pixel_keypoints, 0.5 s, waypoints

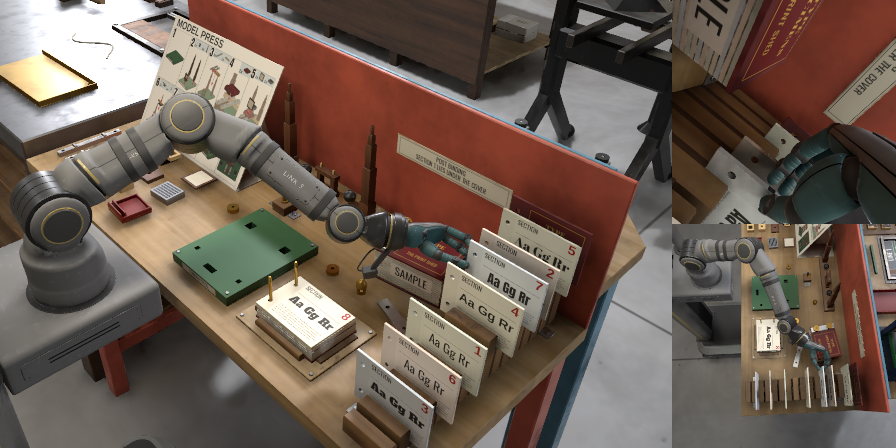R 223 61 1156, 76 53 -38, 63 -45 63, 10, tips 13 28 104, 18 50 106, 4 50 105. Base. Camera 1765, 3 -80 -60

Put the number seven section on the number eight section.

R574497498627557501633549496t500505500i500493500m500495500
